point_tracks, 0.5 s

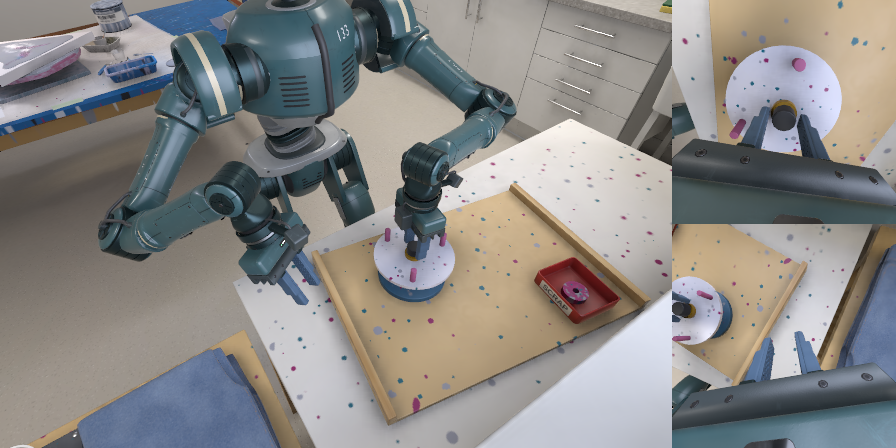R -49 106 634, 44 74 51, -43 67 -60, 31. L 164 44 797, 6 70 72, 35 66 -67, 40. Base. Camera 722, -6 -70 -72
0: (266.4, 234.8, 0.573)
1: (312.2, 275.8, 0.649)
2: (297.6, 299.5, 0.619)
10: (419.7, 201.8, 0.711)
11: (421.3, 254.6, 0.777)
12: (407.2, 234.5, 0.817)
base: (0.000, 0.000, 0.000)

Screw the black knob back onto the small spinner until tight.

10: (419.8, 201.8, 0.711)
11: (418.9, 251.1, 0.784)
12: (409.6, 237.7, 0.811)
